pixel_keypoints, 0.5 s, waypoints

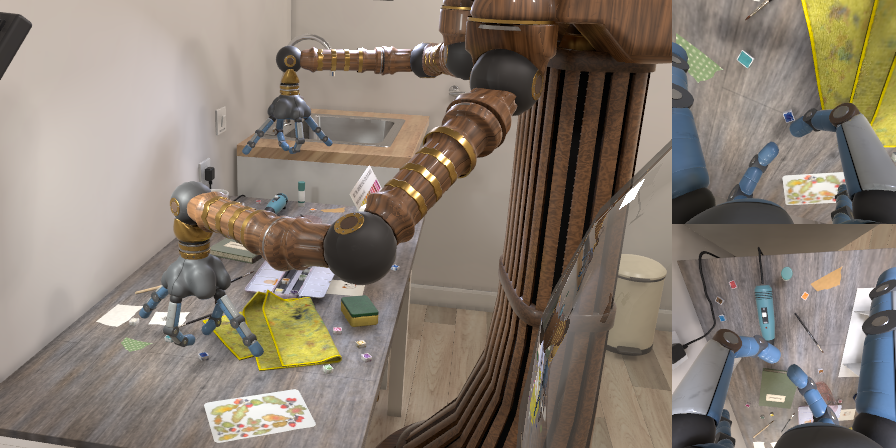R -146 -226 2285, -2 95 32, 51 29 -81, 21, tips 0 -20 163, 144 0 160, 0 20 163, -146 0 157. L -273 227 1456, -2 94 33, 51 -27 81, 29, tips 0 24 163, 145 0 158, 0 -24 163, -145 0 159. Base. Camera 749, 3 -95 -33

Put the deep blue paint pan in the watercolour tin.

R453334500450389500456393500t500500499i504500496m500500500r499500500 L363597507374671507358686507t500500499i500500500m500500500r498500498 B500500500
